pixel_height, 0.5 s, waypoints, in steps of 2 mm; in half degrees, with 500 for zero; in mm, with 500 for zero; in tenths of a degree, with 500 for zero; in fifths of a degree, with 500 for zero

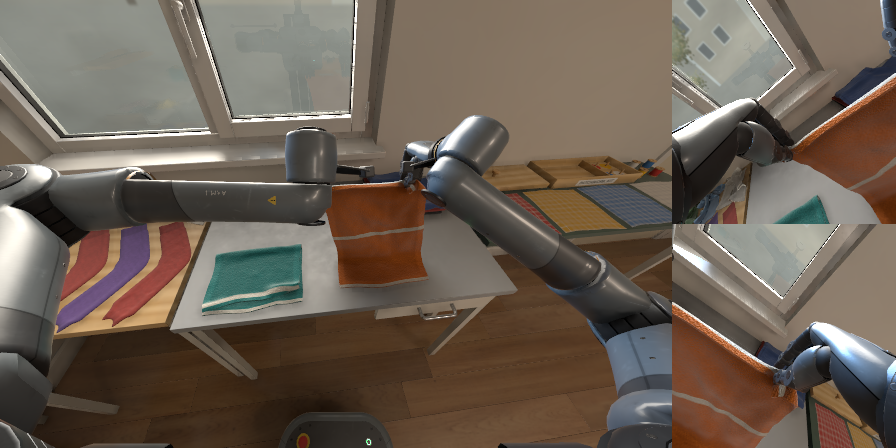R 178 316 474, -2 96 27, -8 -27 96, 1, tips 17 38 125, 24 56 126, 6 55 126, -13 48 121. L -31 316 452, -3 96 28, 7 29 -96, 0, tips 14 -38 125, 24 -55 126, 6 -56 126, -13 -48 121. Base. Head 0 45. Camera 1380, 0 71 71, 100 0 0

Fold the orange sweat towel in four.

R397180511503500500499t502525490i499485494m500492496r500500500 L322184511504500500499t505474490i499515494m500509496r500500500 B500500500 E499500
